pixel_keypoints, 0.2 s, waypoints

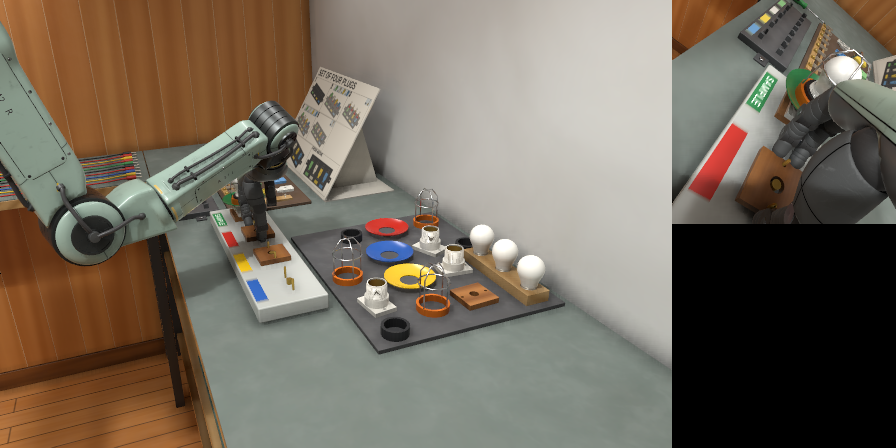R -161 3 1174, 3 92 40, -34 -37 87, 54, tips 20 18 149, 30 91 150, 8 91 150, -13 51 67. Base. Camera 512, -3 -92 -39

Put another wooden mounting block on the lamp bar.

R415416501424508506417492495t500503500i500499500m500499500r500500500 B500500500
